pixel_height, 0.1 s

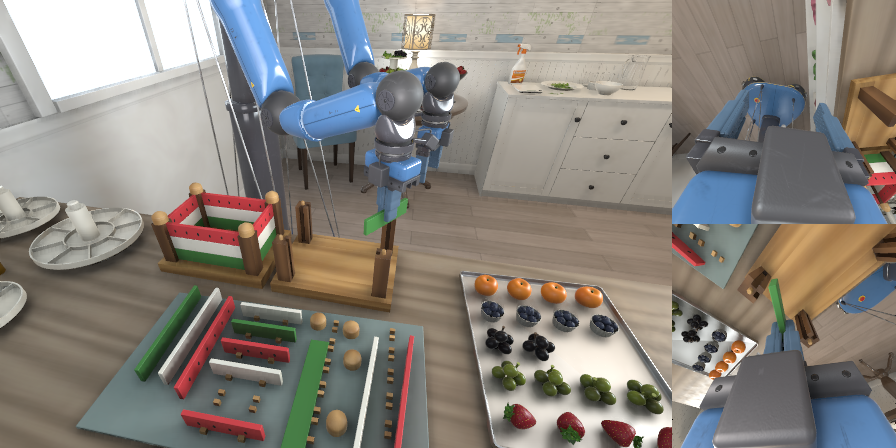R 100 351 544, 0 100 0, -66 -1 75, 7. L 240 375 790, 0 100 0, -55 0 -83, 94. Base. Camera 539, 0 57 82, 100 1 0

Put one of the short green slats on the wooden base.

R387212185500482500493 L426169164 B500500500
